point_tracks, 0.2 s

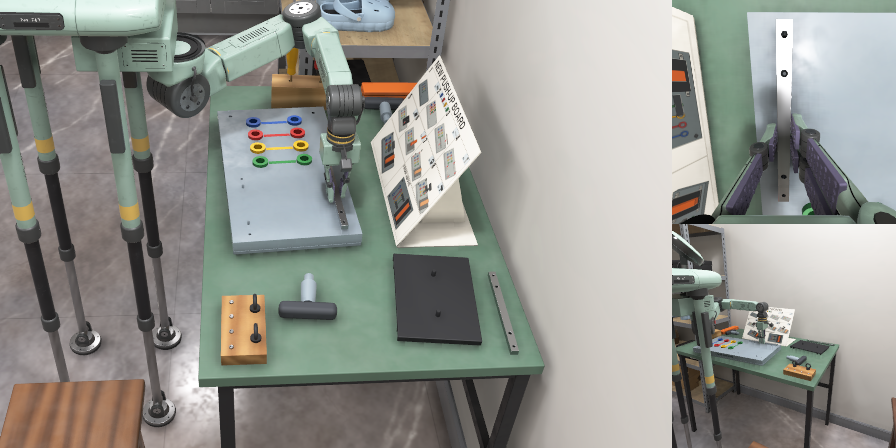R 1 -77 1856, -6 76 65, -98 6 -17, 15. Base. Camera 1197, 6 -76 -64
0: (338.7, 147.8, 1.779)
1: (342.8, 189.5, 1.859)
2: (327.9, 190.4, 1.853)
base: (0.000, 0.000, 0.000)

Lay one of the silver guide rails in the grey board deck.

0: (338.6, 149.8, 1.782)
1: (341.0, 191.4, 1.862)
2: (329.5, 192.1, 1.858)
